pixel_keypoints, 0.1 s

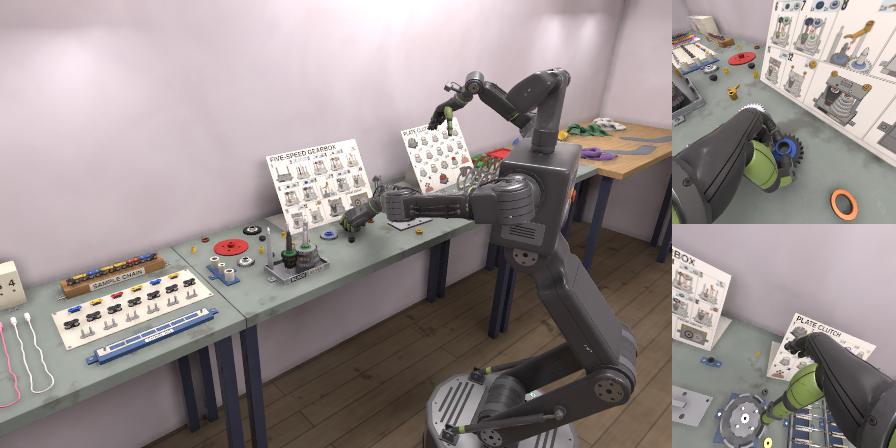R 408 -368 1855, -15 93 34, -47 -37 80, 96, tips 15 -12 123, 21 106 124, 4 106 125, -13 107 122, -28 104 102. L 62 13 1792, -10 61 79, 97 -10 20, 10, tips 18 -29 105, 18 -65 106, 6 -44 70, -10 -40 63, -21 -39 57. Base. Camera 769, -1 -91 -42

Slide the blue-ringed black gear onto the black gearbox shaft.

R610312500 L520475501518504500513505501t500492498i501510497m500500498r500500497l501500499 B500500500
